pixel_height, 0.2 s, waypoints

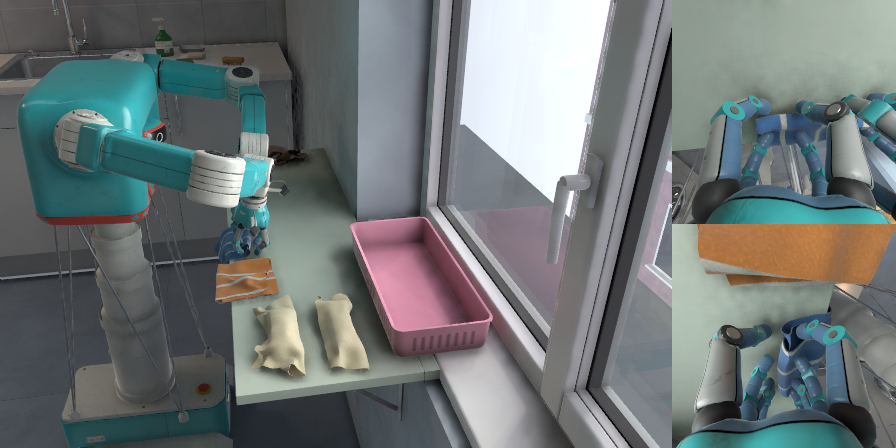R -220 750 1307, -17 98 11, -80 -20 57, 41, tips 0 -27 123, 27 0 123, 0 27 123, -27 0 123. L -233 747 1394, -12 98 -16, 82 1 -57, 40, tips 0 26 123, 27 0 123, 0 -27 123, -27 0 123. Base. Camera 768, 0 47 88, 100 1 0

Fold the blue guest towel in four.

R248245018500500500491t500505500i496500500m500496500r504500500 L247227020500500500491t500495500i496500500m500505500r504500500 B500500500
